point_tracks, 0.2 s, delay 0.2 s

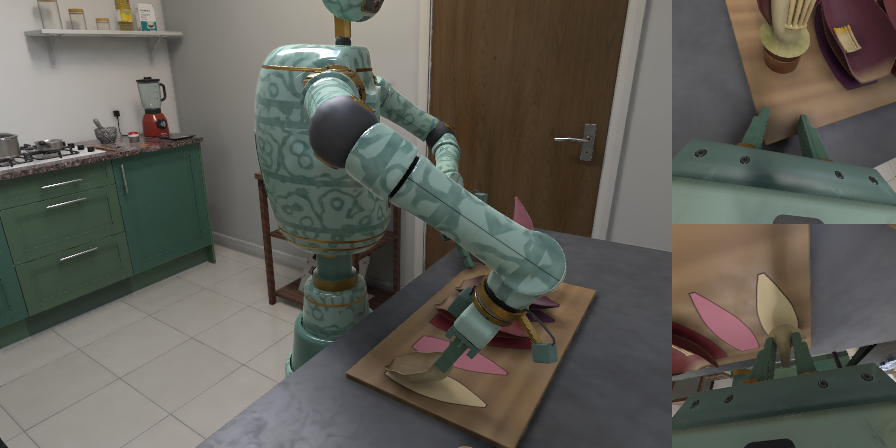R 171 202 709, -35 73 59, -62 29 -73, 24. L 346 92 1149, 29 91 -31, -91 17 -38, 40. Base. Camera 512, -4 -94 -34
0: (491.5, 307.2, 0.638)
1: (454.0, 349.3, 0.725)
2: (441.2, 363.6, 0.693)
10: (457.9, 216.5, 1.186)
11: (466.3, 263.0, 1.138)
12: (485.8, 258.2, 1.161)
base: (0.000, 0.000, 0.000)

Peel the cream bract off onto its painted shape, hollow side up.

0: (501.7, 323.3, 0.637)
1: (462.4, 363.9, 0.723)
2: (450.8, 378.4, 0.692)
10: (458.0, 217.9, 1.187)
11: (466.1, 264.5, 1.140)
12: (485.5, 259.8, 1.163)
